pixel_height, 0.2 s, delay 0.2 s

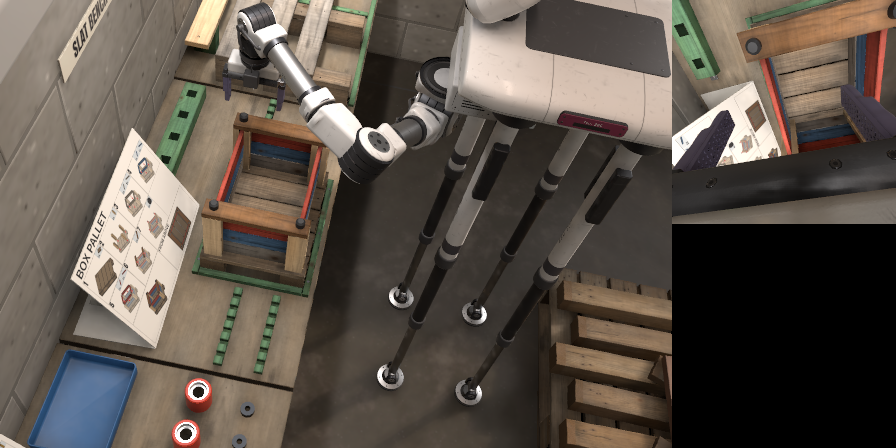R -45 1223 1206, 0 100 -1, 99 0 -17, 110. Base. Camera 1583, 10 81 58, 99 -12 0

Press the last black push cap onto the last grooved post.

done
